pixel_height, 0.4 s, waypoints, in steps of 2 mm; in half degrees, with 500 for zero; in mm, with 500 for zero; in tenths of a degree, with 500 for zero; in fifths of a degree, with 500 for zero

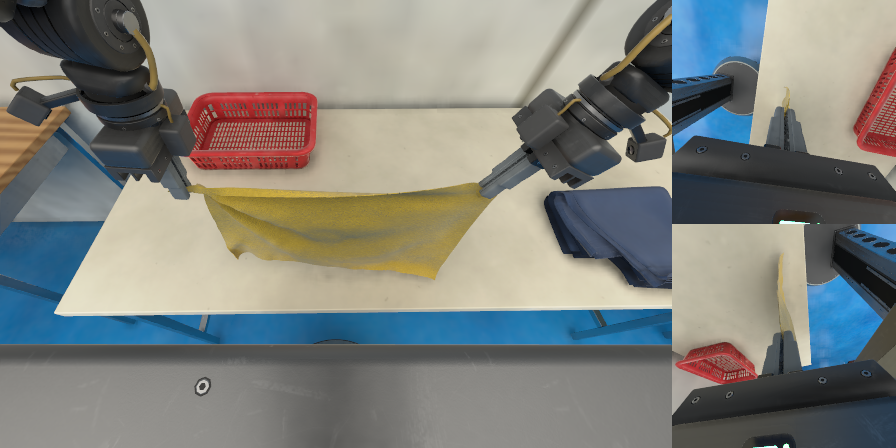R 227 289 245, -41 91 -3, 1 -3 -100, 2. L -227 288 242, -10 99 -3, -1 3 100, 3. Base. Head 0 58. Camera 1398, 0 85 53, 100 0 0

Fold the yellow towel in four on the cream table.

R469188533493500499499 L201189534494500500498 B500500500
